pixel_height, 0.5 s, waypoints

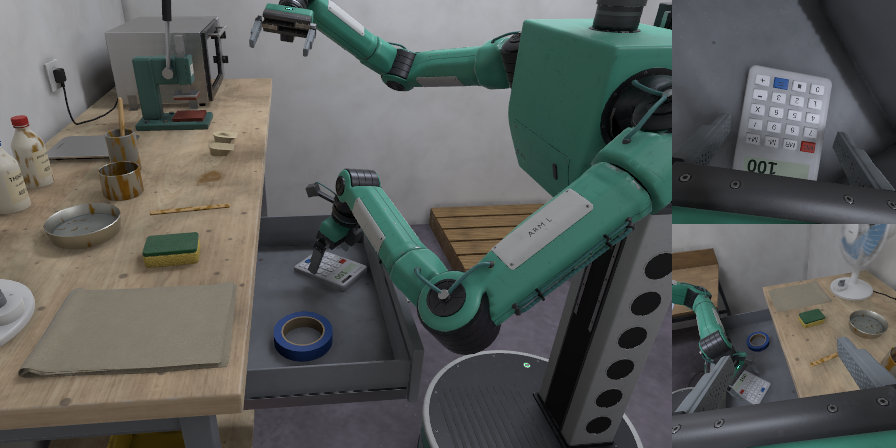R -125 188 1154, -15 43 -89, -99 -13 10, 110. L -10 615 948, -28 94 20, 60 0 80, 110. Camera 658, 0 49 87, 100 -1 0

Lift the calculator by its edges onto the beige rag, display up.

R279044470500500500500 L329258036500499500500
